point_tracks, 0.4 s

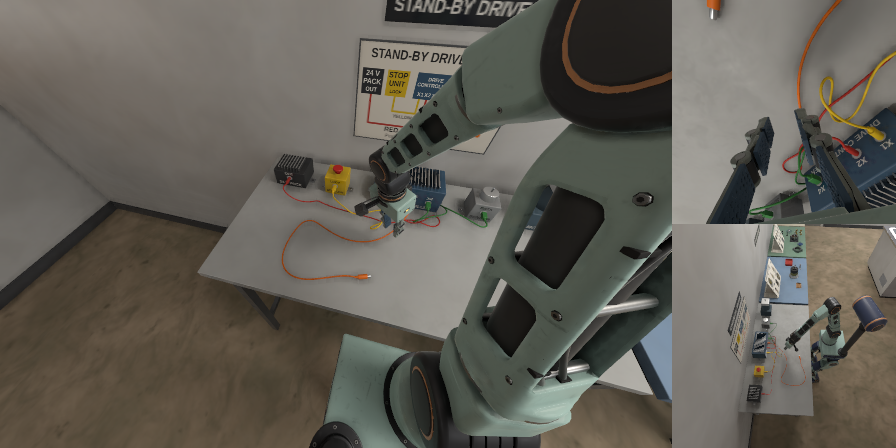R 168 8 670, 22 46 86, -59 -64 49, 31. Base. Camera 643, 0 -61 -79
0: (391.1, 204.3, 0.566)
1: (397.4, 231.2, 0.657)
2: (385.2, 220.3, 0.682)
base: (0.000, 0.000, 0.000)

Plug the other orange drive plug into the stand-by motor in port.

0: (370.3, 224.5, 0.546)
1: (380.7, 253.2, 0.628)
2: (373.1, 239.0, 0.658)
